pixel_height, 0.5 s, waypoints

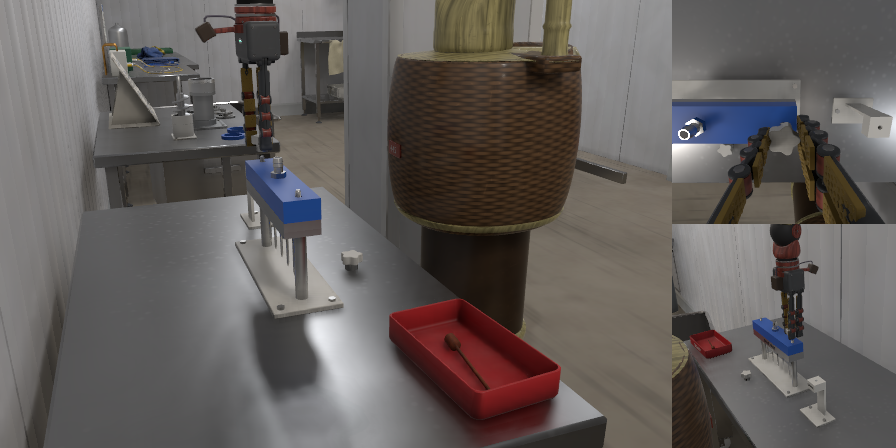R -125 189 1014, 0 100 1, -36 -1 93, 31. Camera 389, -1 32 95, 100 2 0

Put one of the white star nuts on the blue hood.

R260142189500500500492
